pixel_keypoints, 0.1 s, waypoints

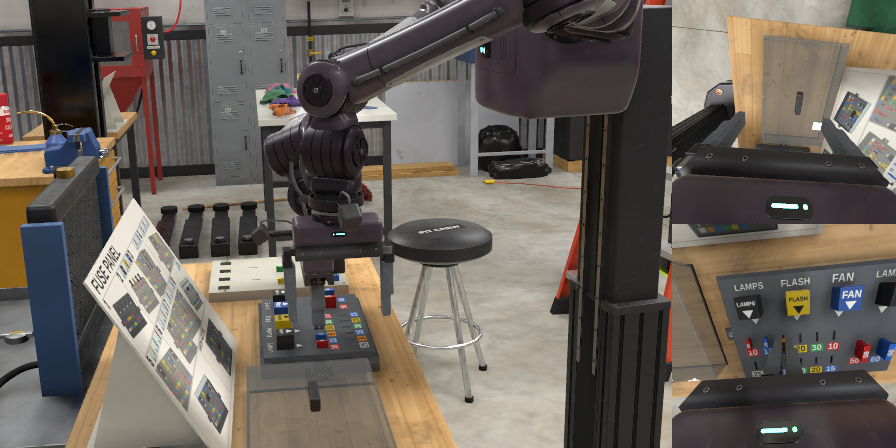R -29 152 1422, 3 96 27, -10 -26 96, 4. L 5 109 1129, 3 96 26, -99 6 -9, 110. Base. Camera 565, -3 -96 -26

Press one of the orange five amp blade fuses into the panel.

R479535499482643501481636497 L500489501453627501552617502
